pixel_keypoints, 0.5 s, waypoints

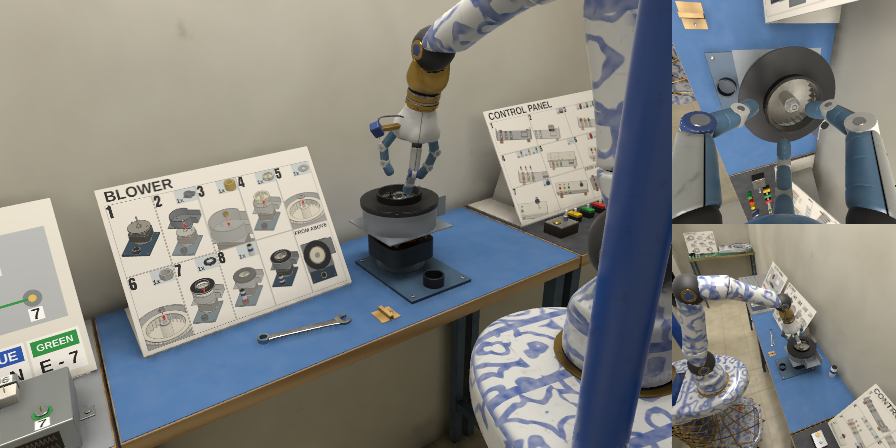R 139 -96 1001, -10 79 61, 4 -61 79, 57, tips 0 -40 147, 30 17 146, -30 17 146. Base. Camera 1351, -7 -92 -39

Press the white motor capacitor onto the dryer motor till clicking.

R581344500570441502567412498t500504500i501501500m498501501 B495462500
